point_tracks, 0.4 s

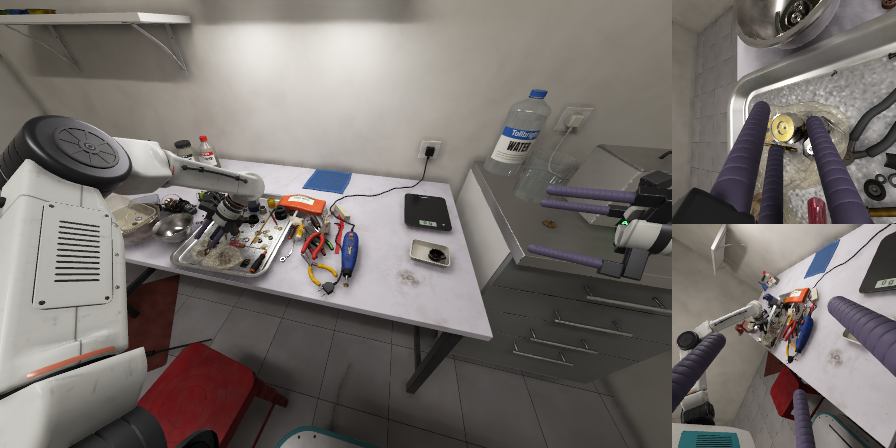R 391 -17 418, -74 -22 63, 66 -38 64, 116. L -434 55 754, -66 70 26, 8 -28 96, 44. Camera 1314, 0 -76 -65
0: (649.9, 229.6, 0.342)
1: (542.5, 228.6, 0.374)
2: (546.9, 202.3, 0.461)
10: (225.2, 213.7, 0.723)
11: (212.0, 236.0, 0.785)
12: (200.0, 242.7, 0.723)

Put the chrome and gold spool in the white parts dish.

0: (650.1, 229.7, 0.342)
1: (542.6, 228.7, 0.374)
2: (547.1, 202.3, 0.461)
10: (224.1, 214.1, 0.722)
11: (211.0, 236.3, 0.784)
12: (198.8, 243.1, 0.723)
